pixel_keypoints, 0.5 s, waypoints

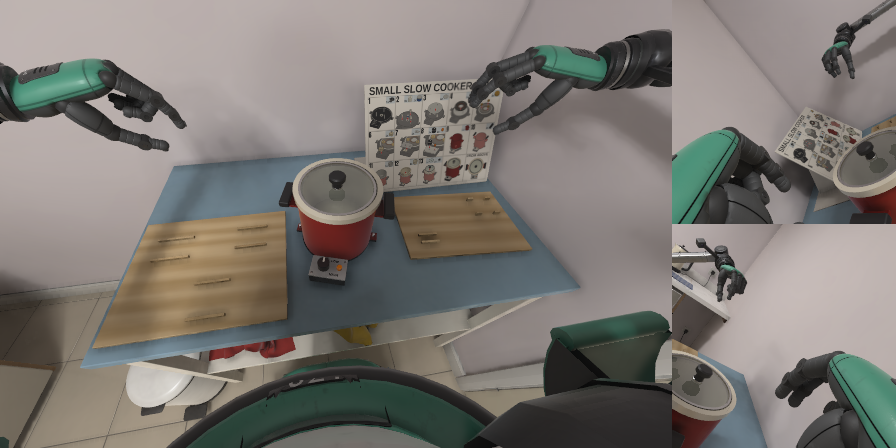R 269 -194 392, -58 40 71, -79 -50 -36, 60, tips 15 9 124, 24 84 125, 7 85 125, -10 40 66, -22 39 59. L -256 -139 340, 50 27 82, -72 66 22, 17, tips 15 -25 124, 15 -69 125, 7 -44 74, -10 -40 66, -22 -39 59. Base. Head -9 48. Camera 509, 1 -62 -79

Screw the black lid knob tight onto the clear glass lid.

done
